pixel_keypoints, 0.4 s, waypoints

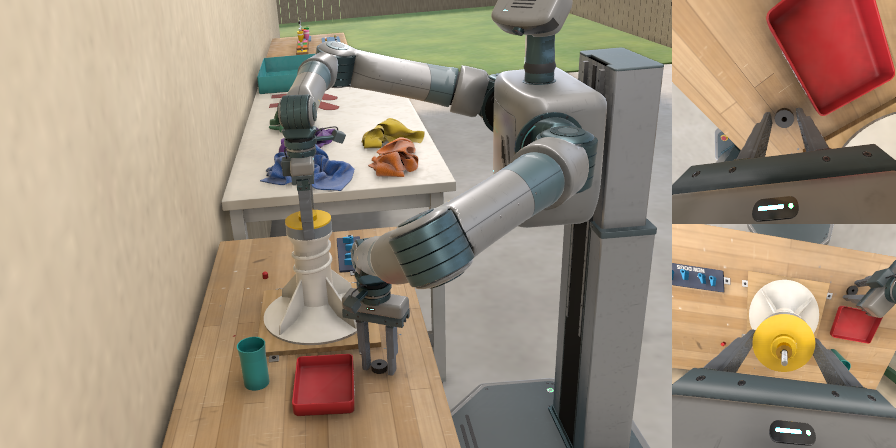R -61 -1 1530, 8 91 41, 2 41 -91, 103. L 91 296 1421, 8 91 41, -91 -11 41, 46. Base. Camera 869, -8 -91 -41

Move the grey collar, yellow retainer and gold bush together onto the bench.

R466414496472474494471503499 L539636500528704500557713500 B500500500
